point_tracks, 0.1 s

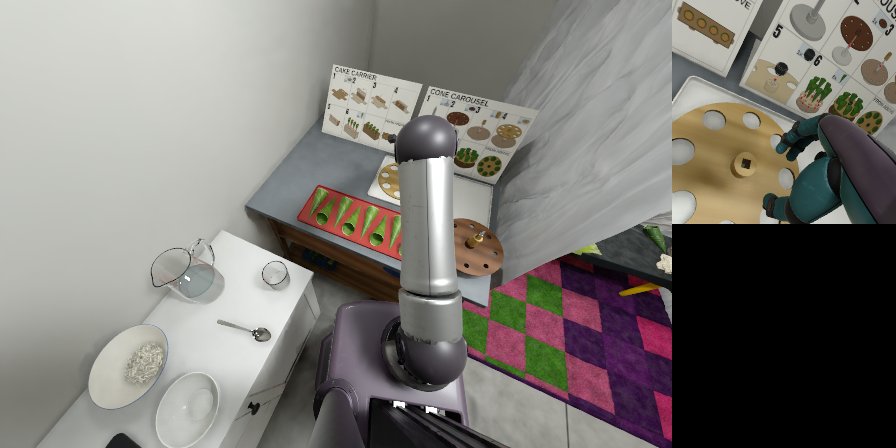R 317 -215 924, 1 53 85, 65 -65 40, 46, tips 15 16 124, 24 77 125, 6 77 125, -10 40 66, -22 39 59. Base. Head 8 58. Camera 759, 0 -53 -85
0: (421.0, 147.2, 0.822)
1: (407.5, 175.4, 0.911)
2: (415.8, 166.5, 0.937)
3: (0.015, 0.016, 0.124)
4: (0.024, 0.077, 0.125)
5: (0.006, 0.077, 0.125)
6: (-0.010, 0.040, 0.066)
7: (-0.022, 0.039, 0.059)
base: (0.000, 0.000, 0.000)
head: (0.141, 1.012)

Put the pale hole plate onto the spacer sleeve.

0: (414.2, 147.4, 0.855)
1: (401.9, 174.6, 0.944)
2: (409.9, 165.9, 0.970)
7: (-0.021, 0.039, 0.059)
